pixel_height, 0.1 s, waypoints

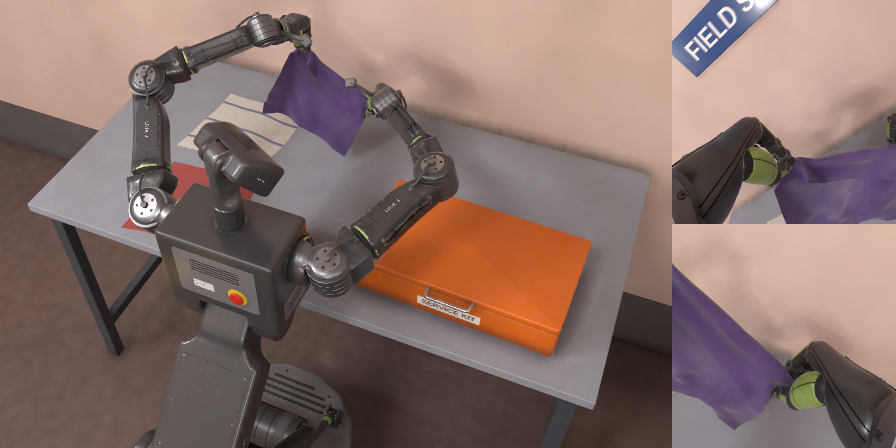R 63 1362 1661, -33 89 31, 40 -17 90, 0, tips 15 37 125, 24 50 126, 3 52 128, -13 47 122, -28 49 110. L -105 1187 1711, 19 93 31, -41 36 -84, 0, tips 13 -41 124, 21 -44 124, 4 -54 127, -13 -47 122, -28 -49 109. Base. Camera 1562, -2 74 67, 100 2 0

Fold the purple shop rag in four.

R374094244501501489501t503530486i494484492m502488494r500501500l500500500 L296050353498521500500t505474488i498510495m501511495r500500500l500500500 B500500500
